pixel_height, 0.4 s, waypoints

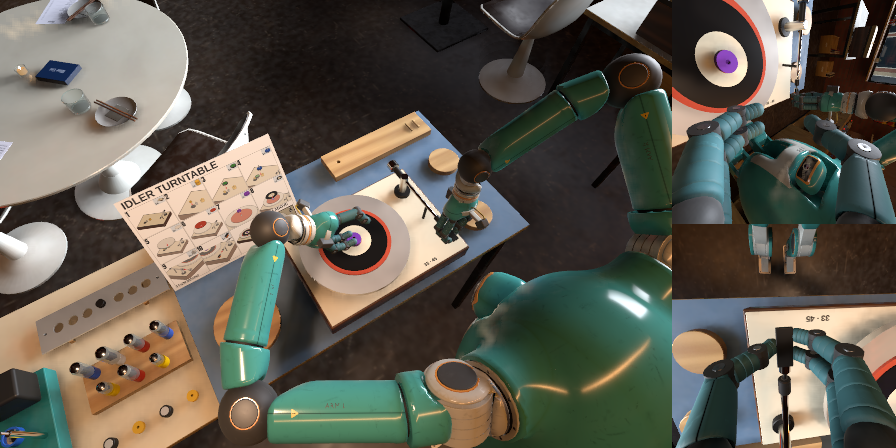R 260 923 491, -4 99 -16, -84 -12 -52, 10, tips 0 -13 144, 12 14 145, -12 12 146. L 14 781 430, 68 64 35, 57 -77 30, 44, tips 0 31 145, 12 -30 147, -12 -30 146. Base. Camera 1063, -4 87 49, 100 4 0

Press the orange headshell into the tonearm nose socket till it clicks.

R449231140500500500491t500533479i500471484m500470483 L356229281500500500499t500500500i500500499m500500500 B500500500
